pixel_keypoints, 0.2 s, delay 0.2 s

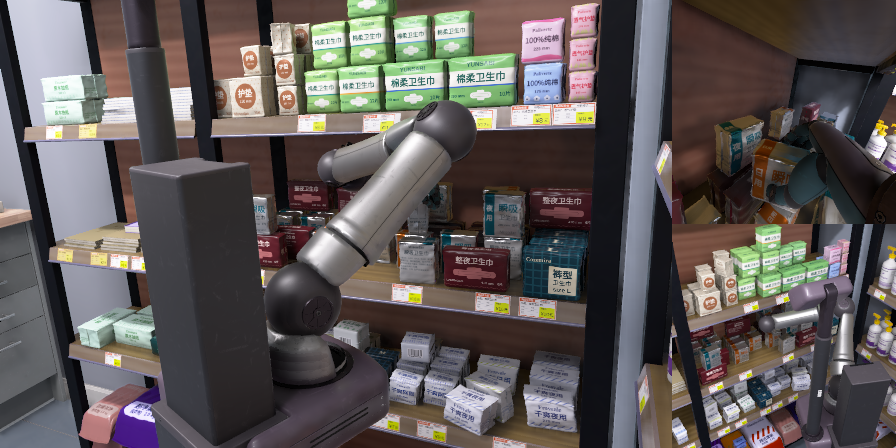R 193 -47 1282, 46 61 64, 88 -38 -27, 58, tips 15 12 124, 21 84 126, 4 85 125, -12 86 122, -26 84 111. Base. Camera 1330, -7 -97 -25

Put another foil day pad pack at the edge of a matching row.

R560419500568477498592462502t500510500i500488500m500488500r500488500l499495499 B500500500
